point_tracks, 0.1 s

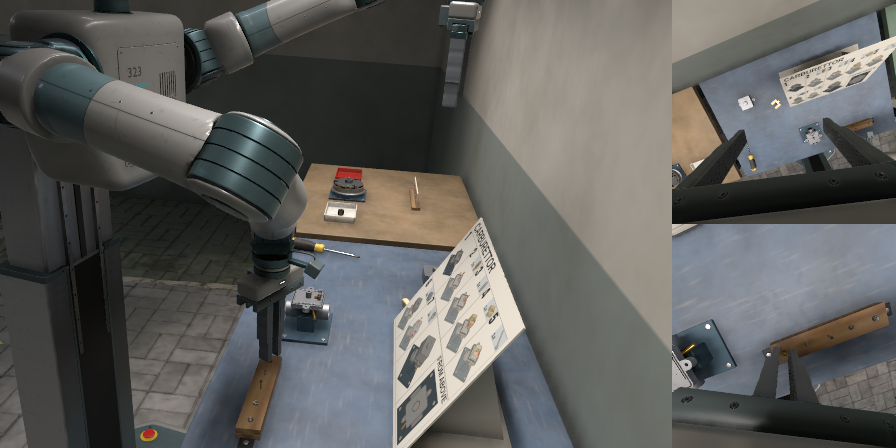R -122 235 1051, -6 93 37, -57 27 -77, 15. L 225 -246 1082, -7 93 37, -29 34 -90, 128. Base. Camera 660, 6 -93 -37
0: (270.5, 292.7, 1.006)
1: (275.4, 345.4, 1.064)
2: (262.9, 353.9, 1.037)
10: (462.3, 28.2, 1.037)
11: (448.6, 99.9, 1.016)
12: (456.6, 89.4, 1.148)
base: (0.000, 0.000, 0.000)

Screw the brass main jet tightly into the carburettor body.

0: (269.9, 296.5, 1.009)
1: (274.9, 348.8, 1.067)
2: (262.4, 357.4, 1.040)
10: (462.3, 28.2, 1.037)
11: (448.7, 99.9, 1.016)
12: (456.7, 89.4, 1.148)
